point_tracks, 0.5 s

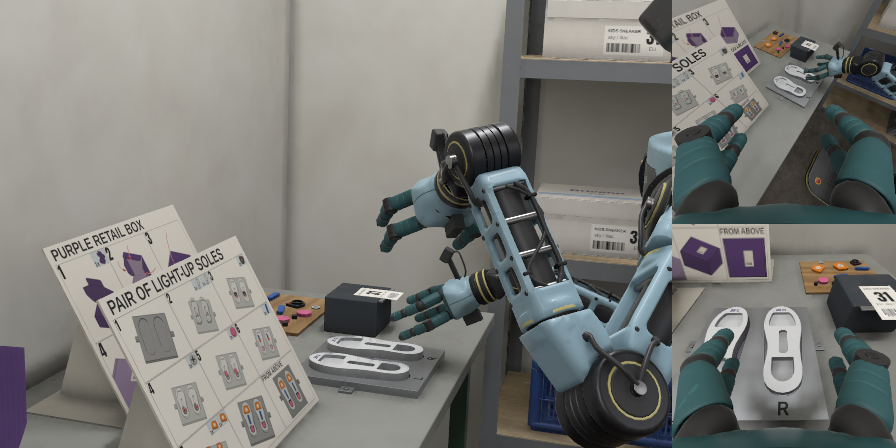R 135 169 1770, -85 38 35, 31 -17 94, 105, tips 19 -61 132, 19 61 132, -19 61 132, -19 -61 132. L 115 10 1303, -24 40 88, 96 -3 27, 85, tips 19 51 131, 19 -51 131, -19 -51 131, -19 51 131. Base. Camera 592, 3 -98 -19
0: (468.3, 292.0, 1.728)
1: (400.6, 324.9, 1.711)
2: (416.7, 306.8, 1.829)
3: (0.019, -0.061, 0.132)
4: (0.019, 0.061, 0.132)
5: (-0.019, 0.061, 0.132)
6: (-0.019, -0.061, 0.132)
10: (451.5, 191.8, 1.197)
11: (457.1, 229.2, 1.317)
12: (383.6, 231.4, 1.289)
13: (0.019, 0.051, 0.131)
14: (0.019, -0.051, 0.131)
15: (-0.019, -0.051, 0.131)
16: (-0.019, 0.051, 0.131)
base: (0.000, 0.000, 0.000)

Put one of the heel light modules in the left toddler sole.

0: (493.8, 273.1, 1.804)
1: (432.1, 302.7, 1.812)
2: (443.5, 292.0, 1.890)
3: (0.019, -0.037, 0.120)
4: (0.019, 0.039, 0.122)
5: (-0.019, 0.041, 0.124)
6: (-0.019, -0.039, 0.122)
10: (451.7, 191.6, 1.197)
11: (457.4, 229.0, 1.317)
12: (383.7, 231.2, 1.289)
15: (-0.019, -0.052, 0.131)
